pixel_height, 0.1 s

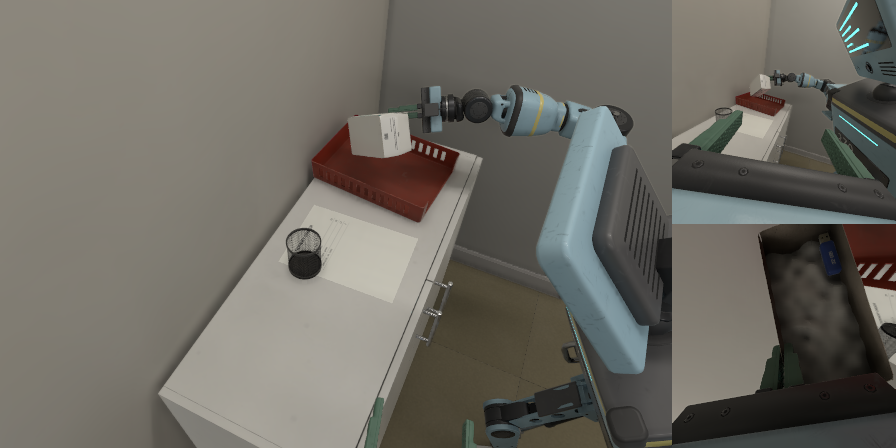R 156 729 1004, -98 17 7, 10 80 -60, 4. L 125 649 213, 22 6 97, 97 5 -23, 110. Camera 978, 1 76 65, 100 -1 0

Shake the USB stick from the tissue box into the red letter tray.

R394110238488509511496 L422419329
